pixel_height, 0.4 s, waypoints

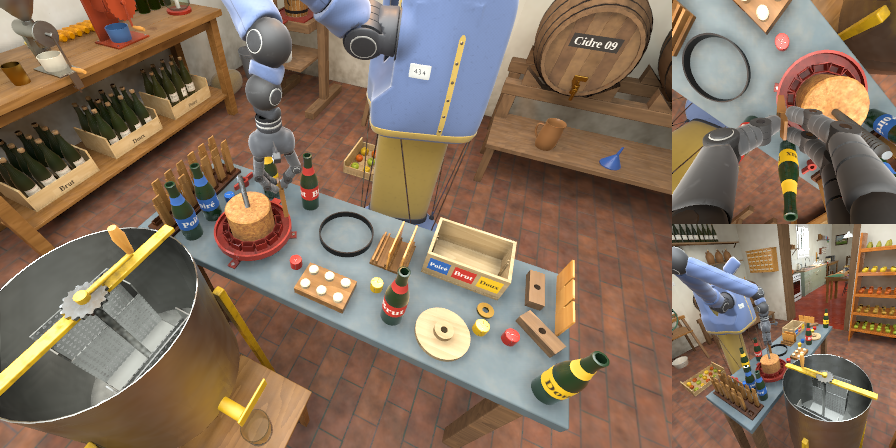R -154 605 686, -1 100 2, -97 0 -22, 3, tips 0 -14 176, 15 11 178, -15 12 178. Base. Camera 824, 1 75 66, 100 -1 0

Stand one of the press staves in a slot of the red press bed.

R269185209500500500497t500508497i500494498m500494498 B500500500
